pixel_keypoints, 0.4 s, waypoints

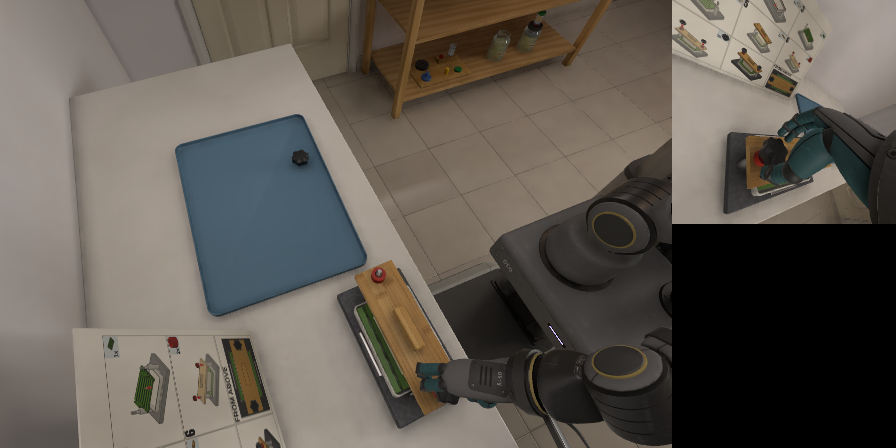R 154 222 488, -1 49 87, -96 -26 14, 48, tips 13 9 105, 20 69 106, 5 70 105. Base. Camera 674, 1 -49 -87

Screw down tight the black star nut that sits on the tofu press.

R643728508631721536592768477t500500500i500500500m500500500 B500500500
